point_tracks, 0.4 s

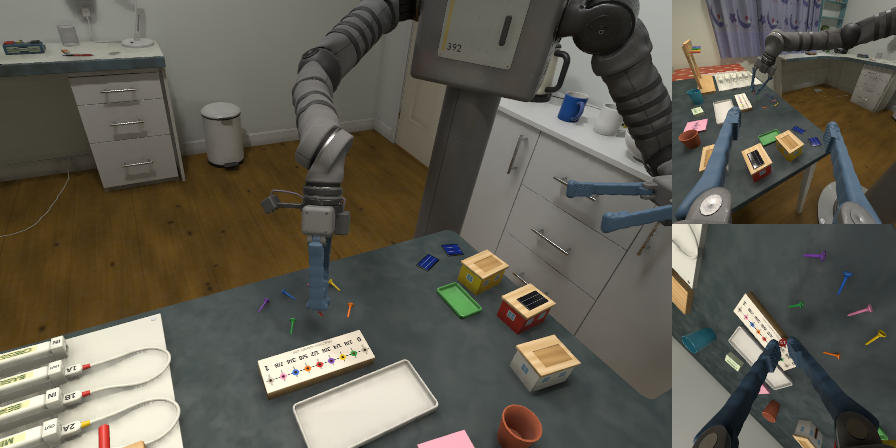R -29 128 676, -4 99 14, 13 -14 98, 11. L 440 -34 697, -99 7 16, 11 -46 88, 124. Camera 578, 6 -81 -59
0: (320.3, 228.6, 0.658)
1: (316.0, 302.3, 0.661)
2: (319.2, 296.4, 0.691)
10: (666.7, 197.8, 0.678)
11: (572.2, 187.5, 0.761)
12: (609.9, 222.2, 0.634)

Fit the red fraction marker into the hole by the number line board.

0: (334.2, 239.8, 0.638)
1: (323.6, 315.7, 0.636)
2: (316.4, 309.3, 0.661)
10: (666.7, 197.9, 0.678)
11: (572.3, 187.5, 0.761)
12: (610.0, 222.2, 0.634)
